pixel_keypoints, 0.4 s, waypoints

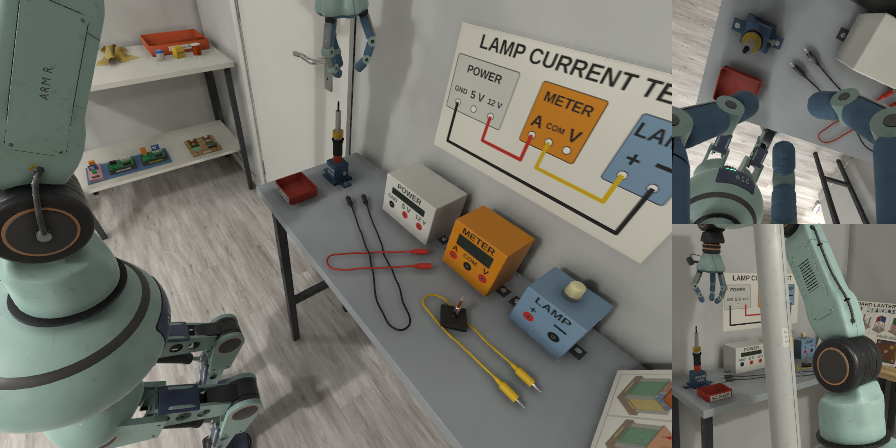R 18 -319 656, 9 70 71, 45 61 -65, 39, tips 0 -28 147, 24 14 146, -24 13 146. Base. Camera 1317, 1 -73 -68

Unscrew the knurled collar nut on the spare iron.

R505176595497268577512281578t500500500i500500500m500500500 B500500500
